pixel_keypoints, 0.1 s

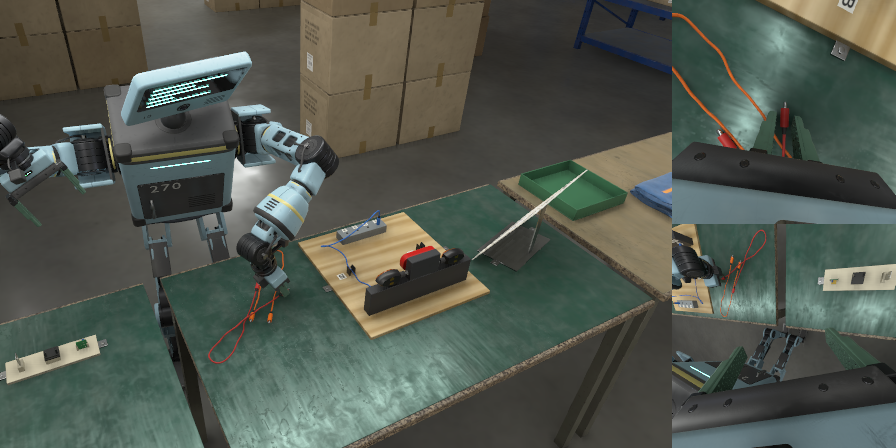R -652 -45 1266, 35 69 63, -70 64 -32, 110. L -157 190 1568, 27 59 76, 63 48 -61, 22. Base. Camera 1897, 4 -81 -58

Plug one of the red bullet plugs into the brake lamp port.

R187413500247445500200497500 L431565503 B500500500
